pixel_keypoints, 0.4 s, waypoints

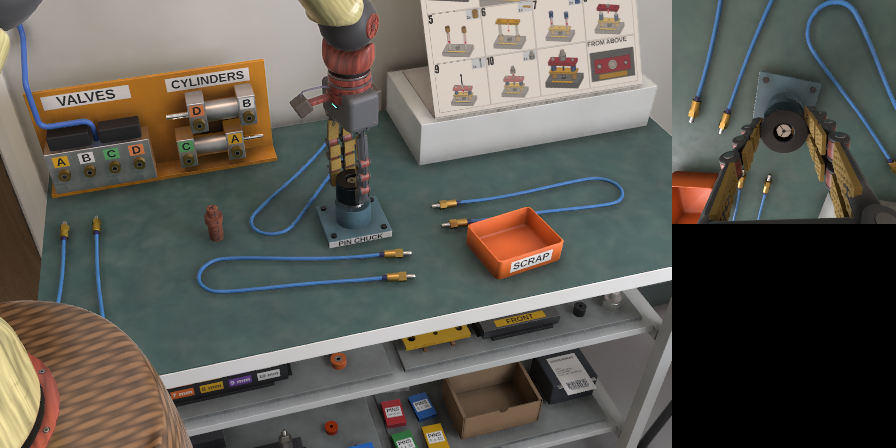R 26 -69 1193, 3 77 63, -47 -55 69, 52. Camera 1651, -3 -77 -64

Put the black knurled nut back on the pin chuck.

R514343500508454504523421499
